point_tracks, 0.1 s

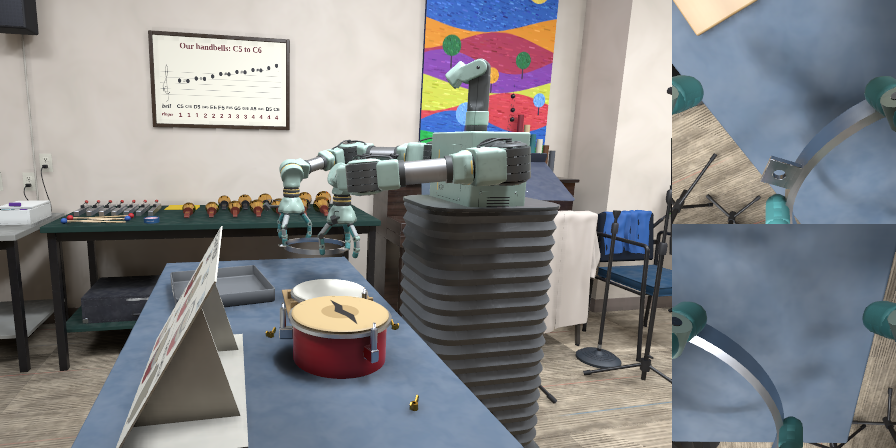R -163 48 1702, -2 98 18, 29 -17 94, 104, tips 0 -60 147, 52 30 147, -50 35 147. L 17 85 1517, -1 98 17, -97 3 -24, 108, tips 0 62 147, 53 -31 147, -51 -35 147. Base. Camera 462, 2 -98 -18
0: (290.4, 203.7, 1.680)
1: (283.7, 239.6, 1.643)
2: (296.5, 233.0, 1.760)
3: (0.000, -0.060, 0.147)
4: (0.052, 0.030, 0.147)
5: (-0.050, 0.035, 0.147)
10: (340.8, 212.8, 1.496)
11: (321.1, 250.0, 1.502)
12: (359.0, 248.4, 1.532)
13: (0.000, 0.062, 0.147)
14: (0.053, -0.031, 0.147)
15: (-0.051, -0.035, 0.147)
base: (0.000, 0.000, 0.000)

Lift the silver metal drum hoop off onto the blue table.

0: (291.0, 212.3, 1.683)
1: (284.5, 248.3, 1.645)
2: (297.0, 241.3, 1.762)
3: (0.000, -0.061, 0.147)
5: (-0.051, 0.030, 0.147)
10: (340.3, 222.2, 1.501)
11: (320.6, 259.0, 1.508)
12: (357.9, 257.5, 1.538)
13: (0.000, 0.061, 0.147)
14: (0.053, -0.030, 0.147)
15: (-0.052, -0.030, 0.147)
